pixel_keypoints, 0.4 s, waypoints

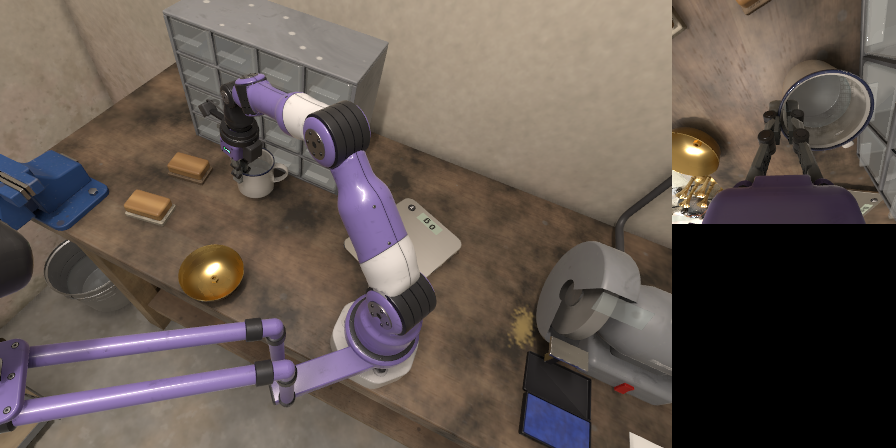R -199 -104 745, -20 52 83, 60 -61 52, 4. Camera 1525, 11 -57 -82

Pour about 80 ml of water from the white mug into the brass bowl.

R388371423384440432391433429
